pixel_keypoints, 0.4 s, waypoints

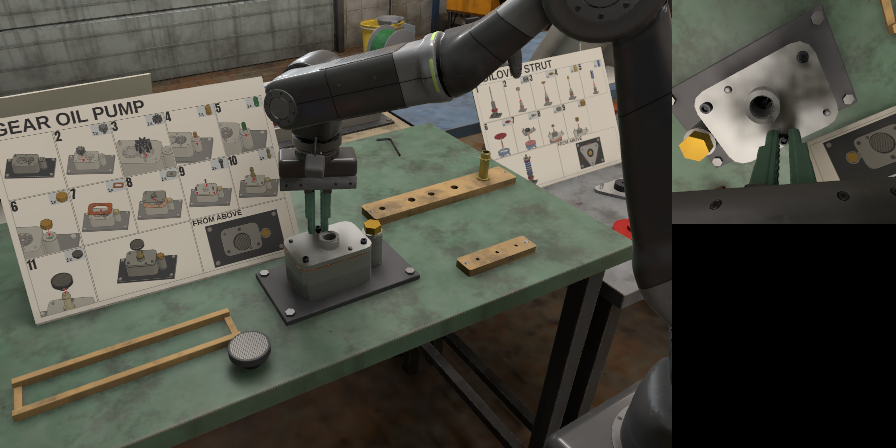R -28 0 874, -1 84 54, -100 4 -8, 9. Camera 1401, -3 -84 -54

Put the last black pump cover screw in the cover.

R479397498485504492477496509
